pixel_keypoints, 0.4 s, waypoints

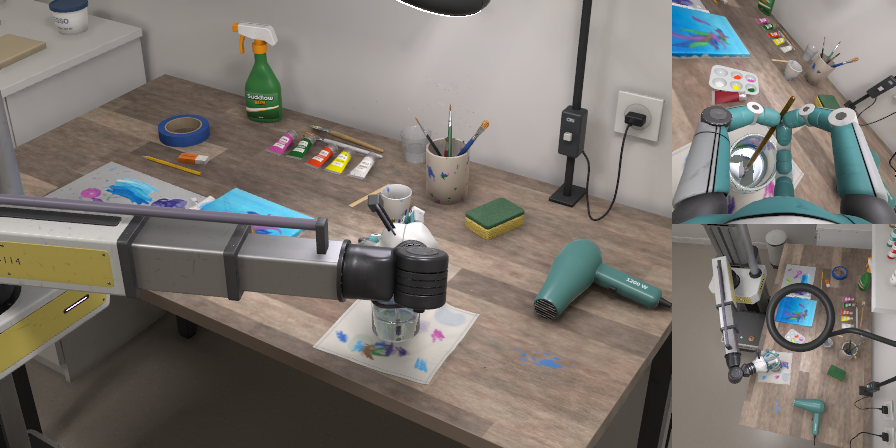R 95 20 1533, -7 -20 98, 100 -4 6, 3, tips 0 -13 132, 7 3 132, -7 4 132. Camera 982, -3 -85 -53

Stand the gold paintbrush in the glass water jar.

R570545500545519500574517501t500484510i517510509m483510509
